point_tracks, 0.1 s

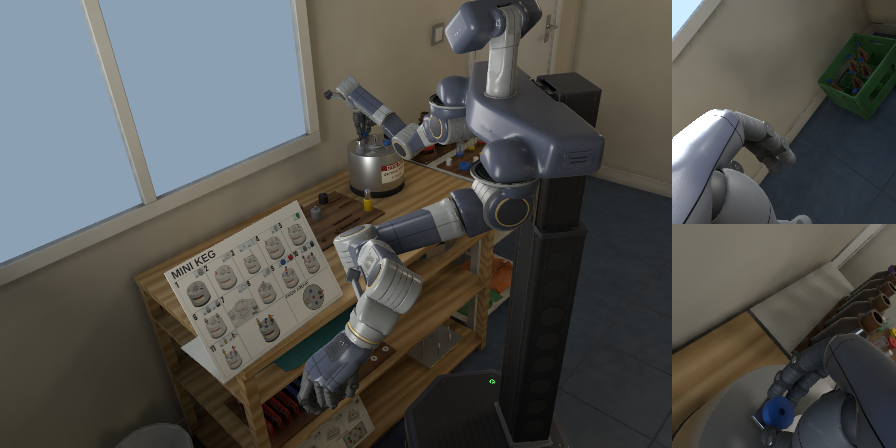R 102 -341 2027, 8 85 52, 48 -49 73, 20, tips 15 29 124, 24 63 125, 6 64 125, -10 41 58, -21 40 53. L -5 292 909, 9 85 52, 93 -26 27, 45, tips 15 -17 124, 24 -76 126, 7 -77 125, -10 -40 66, -21 -39 60. Base. Camera 979, -8 -85 -52
0: (360.4, 101.4, 1.965)
1: (359.8, 134.3, 2.013)
2: (364.5, 130.4, 2.042)
3: (0.015, 0.029, 0.124)
4: (0.024, 0.063, 0.125)
5: (0.006, 0.064, 0.125)
6: (-0.010, 0.041, 0.058)
7: (-0.021, 0.040, 0.053)
10: (325.3, 344.1, 0.846)
11: (349.7, 389.6, 0.918)
12: (314.1, 402.9, 0.900)
13: (0.015, -0.017, 0.124)
14: (0.024, -0.076, 0.126)
15: (0.007, -0.077, 0.125)
16: (-0.010, -0.040, 0.066)
17: (-0.021, -0.039, 0.060)
base: (0.000, 0.000, 0.000)

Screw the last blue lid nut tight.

0: (360.2, 101.3, 1.965)
1: (360.1, 133.3, 2.020)
2: (364.5, 131.1, 2.034)
3: (0.017, 0.046, 0.119)
4: (0.023, 0.054, 0.122)
5: (0.006, 0.057, 0.122)
6: (-0.010, 0.041, 0.057)
7: (-0.021, 0.041, 0.051)
10: (325.1, 343.8, 0.846)
11: (349.5, 389.3, 0.918)
12: (314.0, 402.6, 0.900)
16: (-0.010, -0.041, 0.065)
17: (-0.021, -0.040, 0.060)
